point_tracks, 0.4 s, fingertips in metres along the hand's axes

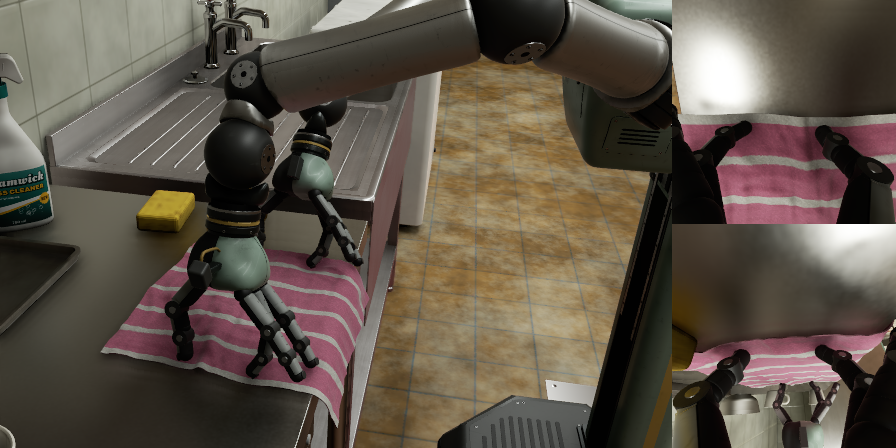R -73 40 1046, -22 96 -14, 95 18 -27, 70, tips 0 -46 145, 23 102 129, 0 41 146, -23 102 130. L -134 151 817, -12 98 18, -95 -17 26, 68, tips 0 43 145, 23 -103 129, 0 -42 146, -23 -102 129. Camera 529, 4 -89 -45
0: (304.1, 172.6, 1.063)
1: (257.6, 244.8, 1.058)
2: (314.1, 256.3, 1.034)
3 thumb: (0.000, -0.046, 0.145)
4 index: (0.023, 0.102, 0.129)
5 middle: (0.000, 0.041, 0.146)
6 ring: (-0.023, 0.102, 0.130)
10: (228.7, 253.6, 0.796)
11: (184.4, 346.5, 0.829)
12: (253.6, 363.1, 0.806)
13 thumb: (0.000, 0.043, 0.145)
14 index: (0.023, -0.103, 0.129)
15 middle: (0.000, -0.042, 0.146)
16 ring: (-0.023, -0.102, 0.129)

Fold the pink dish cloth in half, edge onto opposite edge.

0: (303.5, 176.6, 1.064)
1: (262.7, 249.9, 1.057)
2: (307.8, 259.2, 1.038)
3 thumb: (0.000, -0.040, 0.146)
5 middle: (0.000, 0.038, 0.147)
6 ring: (-0.023, 0.103, 0.129)
10: (228.0, 259.0, 0.798)
11: (184.2, 351.7, 0.831)
12: (254.0, 368.2, 0.807)
15 middle: (0.000, -0.042, 0.147)
16 ring: (-0.023, -0.103, 0.129)
